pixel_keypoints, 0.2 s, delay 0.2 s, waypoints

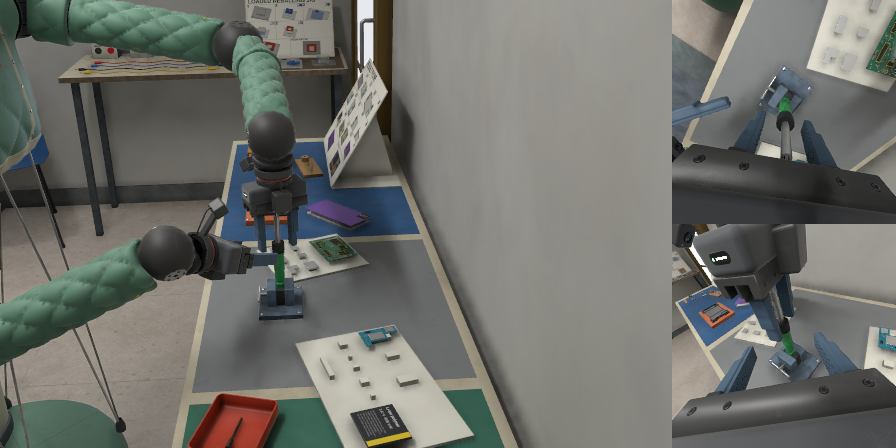R -150 51 1336, 57 2 82, 79 24 -56, 80. L -110 33 1383, 2 91 42, 90 -20 39, 50. Base. Camera 743, -2 -91 -42

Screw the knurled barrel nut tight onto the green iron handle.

R363541491391530492431551491 L437413491457498491423509491 B499500500
